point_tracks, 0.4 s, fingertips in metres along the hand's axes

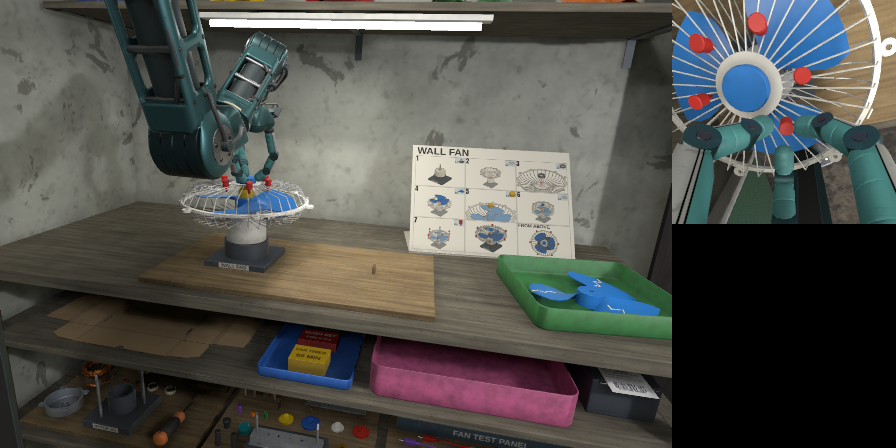R -180 -104 898, -8 92 38, 54 36 -76, 23, tips 0 -20 152, 17 10 152, -17 10 152. Base. Camera 370, 5 -96 -27
0: (248.1, 113.6, 0.852)
1: (243.9, 169.8, 0.915)
2: (251.8, 175.5, 0.882)
3 thumb: (0.000, -0.020, 0.152)
4 index: (0.017, 0.010, 0.152)
5 middle: (-0.017, 0.010, 0.152)
base: (0.000, 0.000, 0.000)

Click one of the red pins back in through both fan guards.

0: (248.5, 120.9, 0.856)
1: (244.4, 176.3, 0.919)
2: (252.2, 182.1, 0.887)
3 thumb: (0.000, -0.019, 0.152)
4 index: (0.016, 0.010, 0.152)
5 middle: (-0.017, 0.009, 0.152)
